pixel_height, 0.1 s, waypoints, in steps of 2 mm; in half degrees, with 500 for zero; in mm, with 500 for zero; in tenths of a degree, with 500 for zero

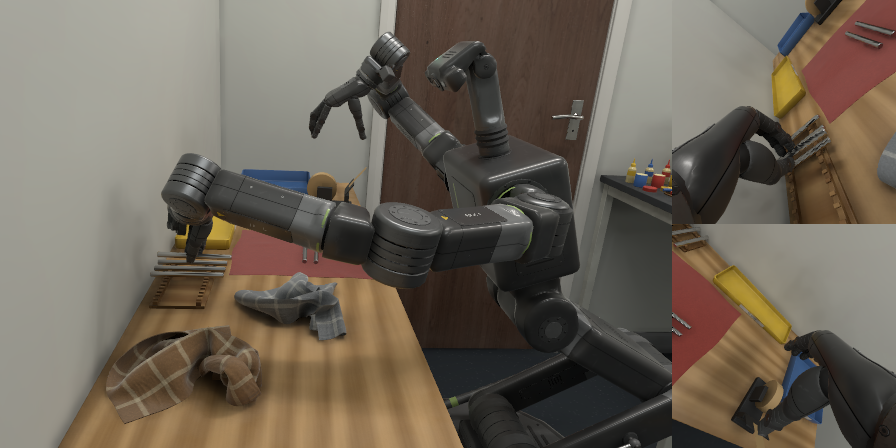R 18 207 1311, -2 98 17, -100 0 -8, 96, tips 15 -12 123, 21 106 124, 4 106 125, -13 107 122, -28 104 102. L -232 364 887, -24 95 22, 10 24 -97, 5, tips 13 -37 124, 24 -56 126, 6 -58 125, -10 -43 56, -22 -42 51. Base. Camera 1231, 2 32 95, 100 -6 0

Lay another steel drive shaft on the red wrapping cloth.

R338133512499500500500 L218239437497464499495t503484495i498509497m500506497r500500500l501501501 B500500500
